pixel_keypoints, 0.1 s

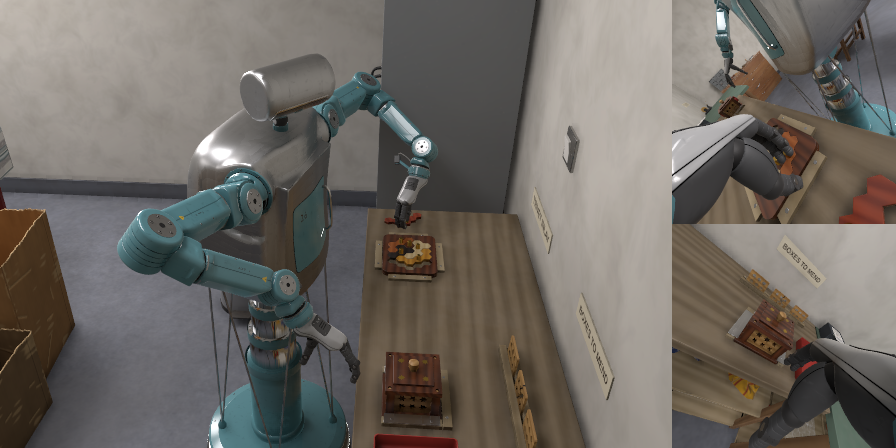R -15 307 1457, 0 85 53, 93 19 -30, 96, tips 15 -12 123, 21 106 124, 4 106 125. L 207 -10 2051, -2 86 51, 40 -46 79, 29, tips 15 -25 125, 24 -69 126, 6 -69 126. Base. Camera 1136, 0 -85 -53

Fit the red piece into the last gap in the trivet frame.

R492647500 L572432518571477519565489517t500501500i500499500m500499499 B500500500
